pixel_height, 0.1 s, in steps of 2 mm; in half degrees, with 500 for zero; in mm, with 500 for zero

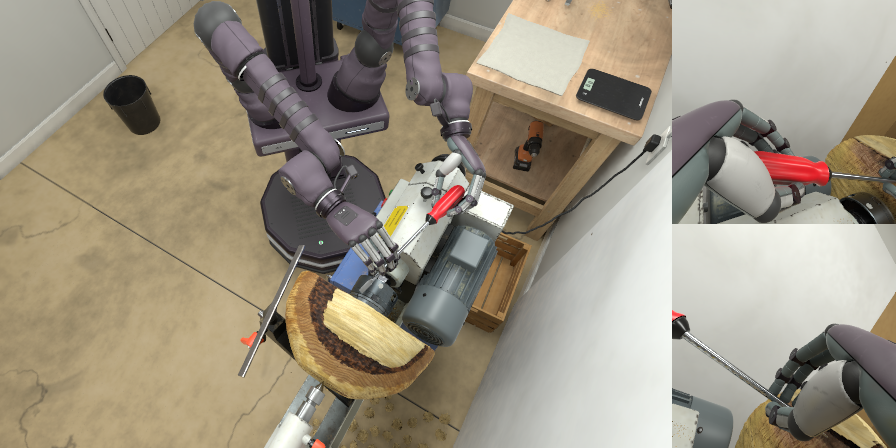R 79 819 357, 50 71 -50, 46 -71 -53, 5, tips 15 32 140, 21 51 141, 4 51 140, -12 52 136, -28 54 121. L 202 810 480, -45 57 -68, -79 10 61, 16, tips 16 -27 140, 21 -62 142, 3 -53 141, -12 -47 134, -28 -51 120. Camera 2053, -3 88 48, 100 3 0

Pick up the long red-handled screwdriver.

R387260617500500500495t499504499i500499500m500499500r500501500l500500500 L443205621500500500485t505464486i498534483m500501499r500500500
